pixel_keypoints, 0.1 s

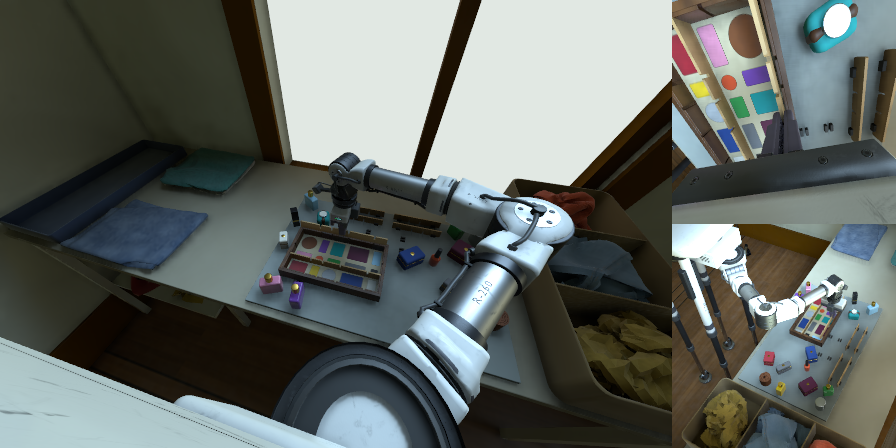R 21 19 707, -1 68 74, 27 -71 65, 3. Base. Camera 621, 0 -68 -74

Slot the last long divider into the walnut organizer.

R505474470503519478505515470
